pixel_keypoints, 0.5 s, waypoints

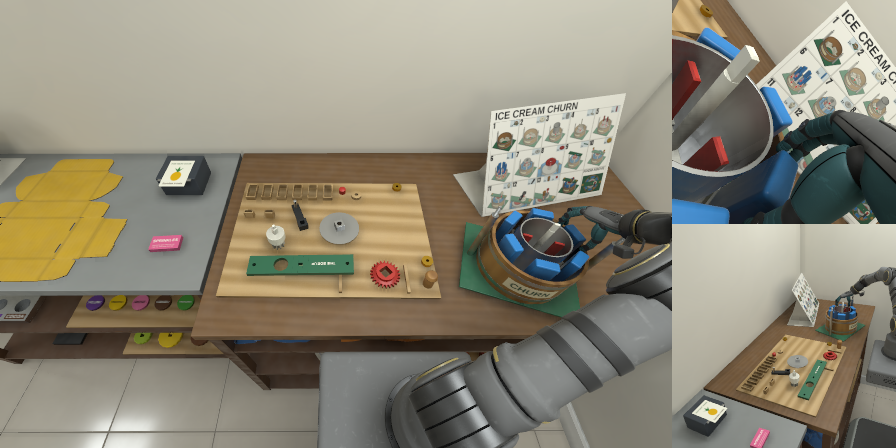R 556 25 697, -2 53 85, -20 -83 51, 60, tips 12 3 105, 20 75 105, 6 75 105. Base. Head 0 52. Camera 1542, 0 -61 -79

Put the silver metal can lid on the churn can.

R781445457748519460727471468t500500500i500500500m500500500 E499500
